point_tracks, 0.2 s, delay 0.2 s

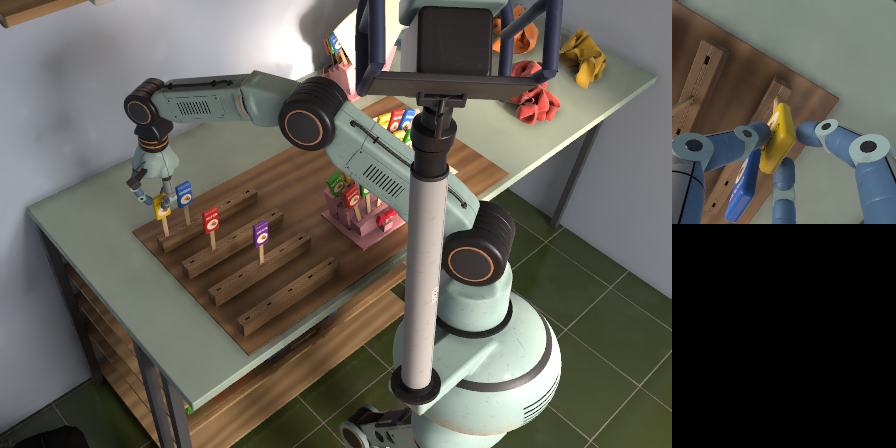R -385 -56 1515, -10 71 70, -68 -56 47, 25, tips 0 -20 147, 17 10 147, -18 11 146. Base. Camera 1242, 6 -68 -73
0: (153.8, 154.4, 1.431)
1: (164.0, 202.8, 1.505)
2: (152.5, 191.6, 1.526)
3: (0.000, -0.020, 0.147)
4: (0.017, 0.010, 0.147)
5: (-0.018, 0.011, 0.146)
base: (0.000, 0.000, 0.000)

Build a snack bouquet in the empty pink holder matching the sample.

0: (153.6, 154.4, 1.431)
1: (162.4, 201.5, 1.507)
2: (153.5, 192.9, 1.523)
3: (0.000, -0.019, 0.147)
4: (0.010, 0.005, 0.147)
5: (-0.012, 0.007, 0.146)
